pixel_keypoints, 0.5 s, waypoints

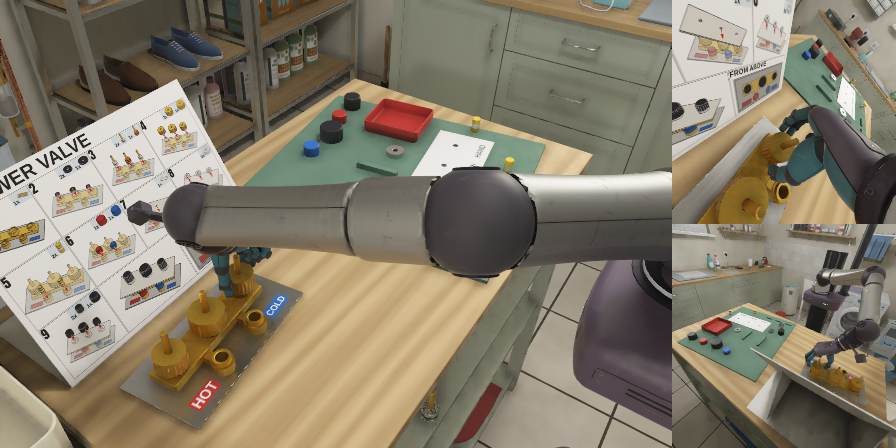R -155 79 930, 0 78 63, 26 -61 75, 56, tips 15 11 124, 23 82 125, 6 82 125, -10 41 64, -22 40 56. Base. Camera 1577, 0 -77 -64

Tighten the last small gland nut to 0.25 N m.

R394485499418588511389557489t500501500i500500500m500499500r500500502l501499503 B500500500
